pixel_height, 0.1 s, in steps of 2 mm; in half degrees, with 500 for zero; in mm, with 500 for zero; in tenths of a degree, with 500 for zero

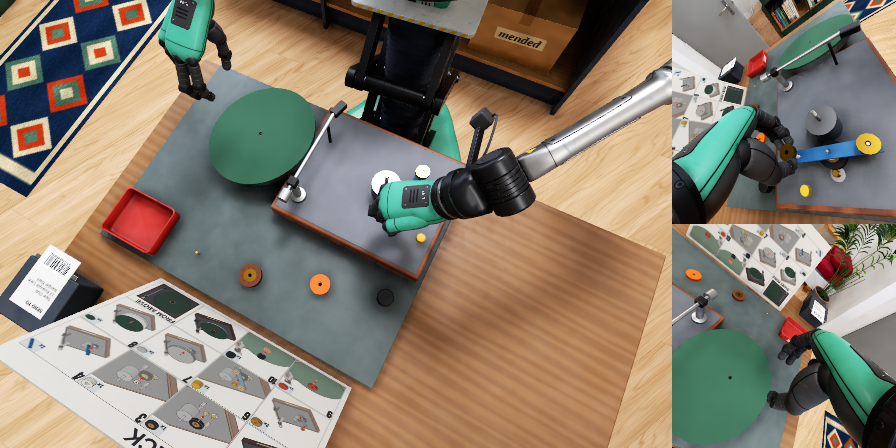R -239 538 435, 0 100 1, -47 1 -88, 48, tips 15 15 125, 24 79 126, 7 79 125, -10 40 66, -21 39 59. L 65 624 212, -1 100 -1, 99 1 -15, 18, tips 15 -28 124, 23 -60 125, 6 -61 125, -10 -43 56, -22 -42 51. Base. Camera 1588, -6 95 30, 100 6 0

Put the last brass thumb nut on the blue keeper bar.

R215077525500500500501t500500500i500500500m500501500r500500499l500500500 L397215478500499500485t501488497i499505498m500507498r500500500l501501501 B500500500
